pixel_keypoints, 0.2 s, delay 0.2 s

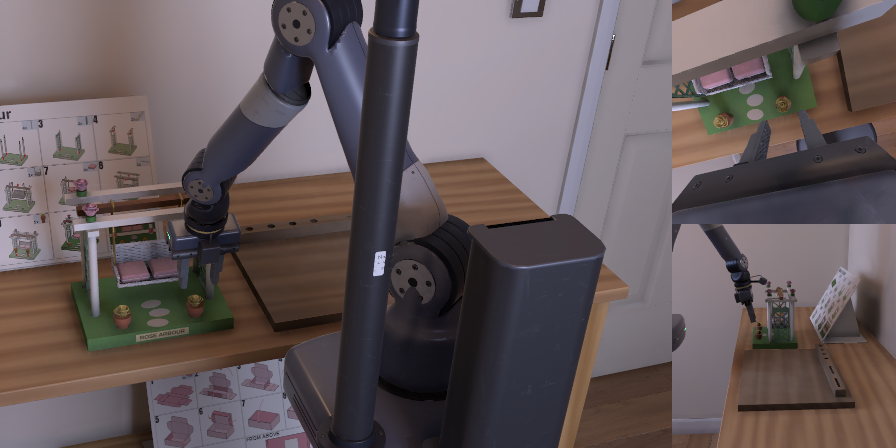R -229 89 1666, -17 72 67, 92 -12 36, 42. Base. Camera 1021, 8 -87 -49

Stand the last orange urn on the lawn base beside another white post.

R370482488346565488382557489 B500500500
